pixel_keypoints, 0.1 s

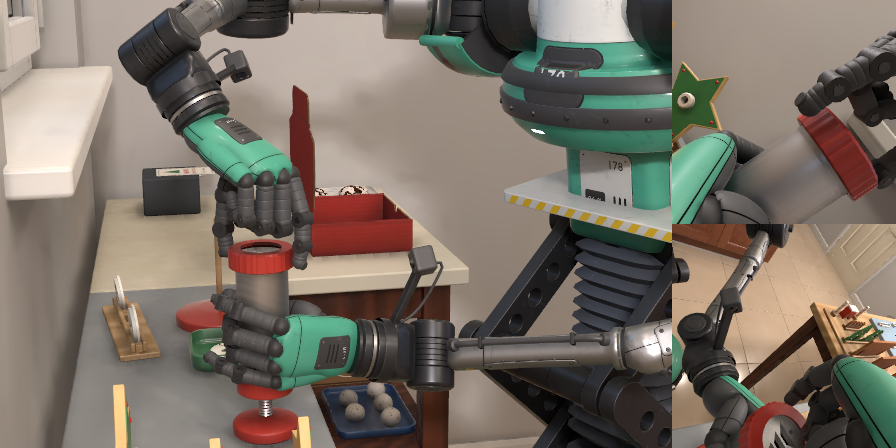R -72 25 1007, 2 97 24, 85 11 -51, 49, tips 15 3 125, 15 91 125, 6 44 74, -10 40 66, -21 39 60. L -113 85 1035, -91 -26 33, 37 -13 92, 5, tips 22 -26 126, 24 -56 122, 6 -37 103, -10 -35 100, -28 -75 110. Camera 453, -1 -97 -24

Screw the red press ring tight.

R423357500392537485462538516t500500500i500500500m500500500l500500500 L494676500392620498384627502t500484497i497509497m501505492r501506492l500500500
